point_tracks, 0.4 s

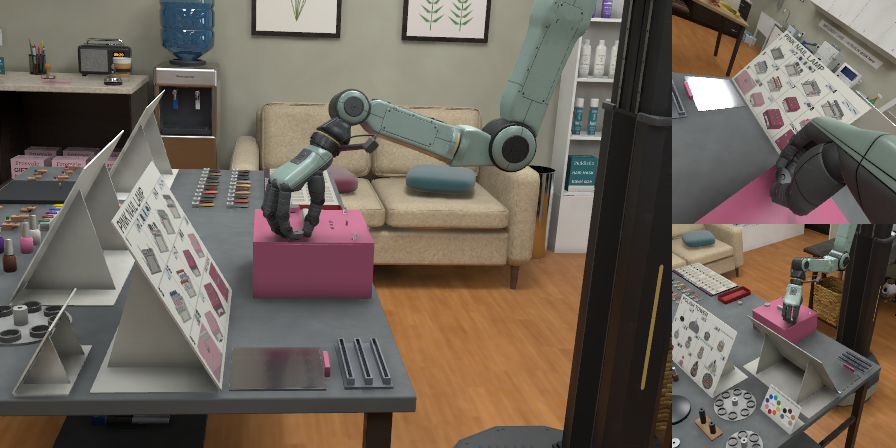R -75 12 1564, -3 96 27, -84 12 -52, 21, tips 20 36 148, 28 76 149, 5 77 149, -17 74 145. Base. Camera 577, 4 -96 -27
0: (297.7, 168.8, 1.531)
1: (305.6, 227.7, 1.575)
2: (287.2, 230.3, 1.553)
3: (0.020, 0.036, 0.148)
4: (0.028, 0.076, 0.149)
5: (0.005, 0.077, 0.149)
6: (-0.017, 0.074, 0.145)
base: (0.000, 0.000, 0.000)

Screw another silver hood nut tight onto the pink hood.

0: (297.5, 170.0, 1.532)
1: (301.7, 230.0, 1.568)
2: (289.6, 230.3, 1.562)
3: (0.024, 0.064, 0.139)
4: (0.027, 0.060, 0.145)
5: (0.006, 0.068, 0.147)
6: (-0.016, 0.072, 0.145)
